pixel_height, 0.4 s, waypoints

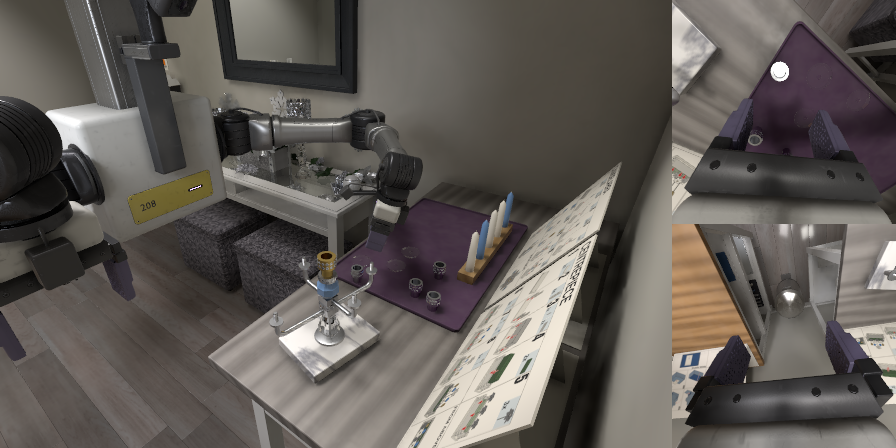R -282 261 297, 0 100 0, 62 0 79, 94. L 88 458 765, -26 96 6, 21 0 98, 70. Base. Camera 593, -1 48 88, 100 2 0

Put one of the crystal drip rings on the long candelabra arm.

R069309332 L394250058501466509500
